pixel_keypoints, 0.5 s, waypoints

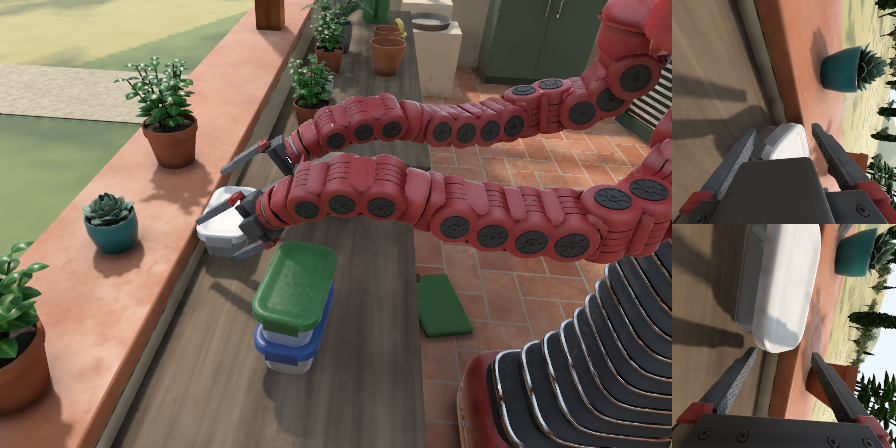R -206 -84 1043, -85 46 25, -52 -65 -55, 80. L -214 26 891, -75 33 57, -57 -76 -32, 80. Camera 632, 3 -80 -60

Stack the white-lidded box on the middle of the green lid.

R443411486412477486382428485 L420485528361487526396547525
